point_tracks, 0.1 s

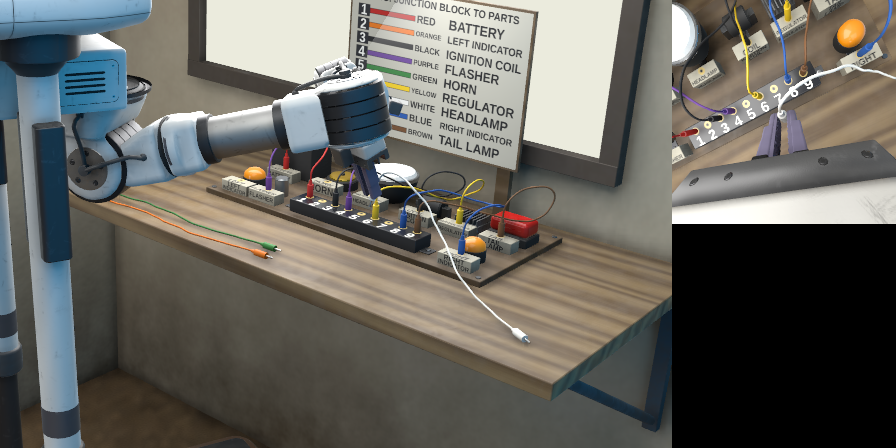R 63 -62 1871, 27 79 55, 58 32 -75, 11. Base. Camera 727, 5 -93 -36
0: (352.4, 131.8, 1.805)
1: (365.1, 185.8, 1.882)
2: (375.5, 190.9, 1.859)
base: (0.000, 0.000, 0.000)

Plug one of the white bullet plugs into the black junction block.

0: (355.4, 137.0, 1.809)
1: (372.5, 185.9, 1.892)
2: (380.3, 189.0, 1.878)
